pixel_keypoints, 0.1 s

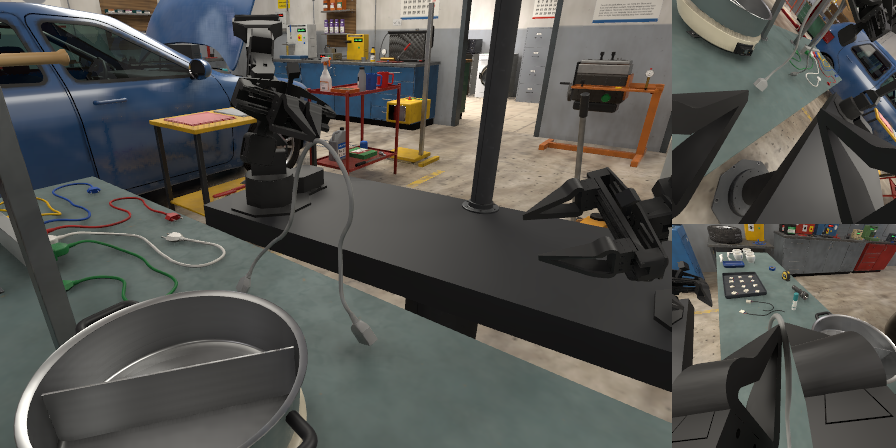R -31 -111 543, 43 62 -66, -79 -9 -60, 5. L 254 15 526, -93 23 28, 3 -72 69, 66. Camera 419, -1 -91 -41

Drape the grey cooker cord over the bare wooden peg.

R423281497458338492445331496 L812483500692480500713557500
